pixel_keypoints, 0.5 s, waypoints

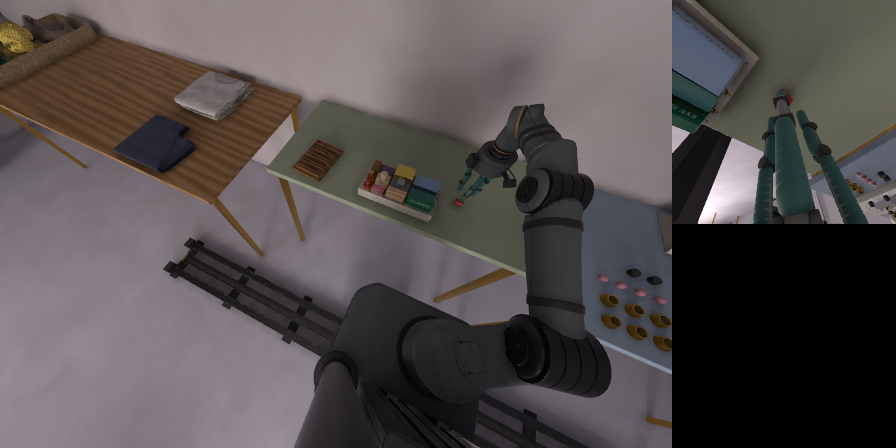R 477 -115 822, 1 47 88, 52 -76 39, 41. Base. Camera 753, 0 -46 -89

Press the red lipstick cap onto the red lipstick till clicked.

R635413512631460486625442502 B500500500
